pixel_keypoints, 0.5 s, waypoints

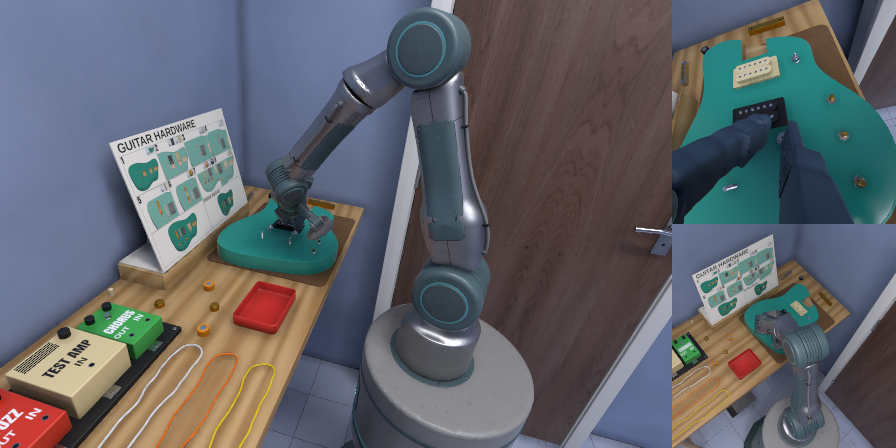R -106 -2 1009, 0 36 93, 68 68 -27, 16. Base. Camera 575, 9 -88 -47

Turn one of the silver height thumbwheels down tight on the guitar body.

R460447533461493506460506489
